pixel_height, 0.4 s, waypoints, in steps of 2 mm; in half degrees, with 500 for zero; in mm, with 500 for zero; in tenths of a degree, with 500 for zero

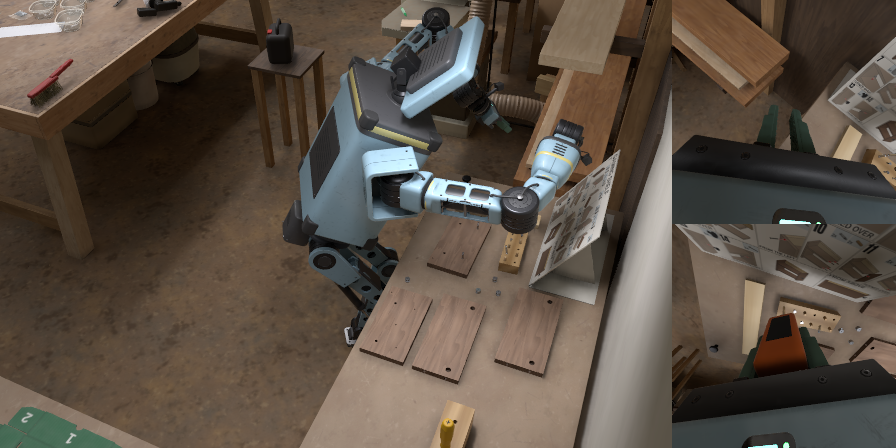R 562 1313 1546, -15 99 5, 8 6 -99, 42. L 515 1319 1885, 71 70 6, 9 0 -100, 18. Base. Camera 2312, -3 68 73, 100 5 0

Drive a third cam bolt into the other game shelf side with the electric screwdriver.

R539188499499500496490 L505126497
